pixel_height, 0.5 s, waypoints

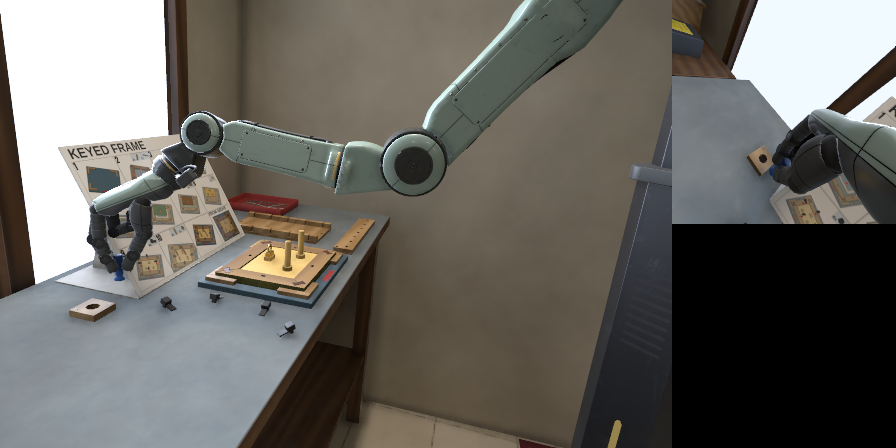R -349 297 711, -9 100 -2, -99 -9 -13, 2, tips 19 45 149, 31 65 150, 8 67 150, -14 52 68. Base. Camera 374, 2 28 96, 100 -7 0

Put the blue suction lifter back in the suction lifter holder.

R094281045500495501498t501511496i498493497m500496498r500500500 B500500500
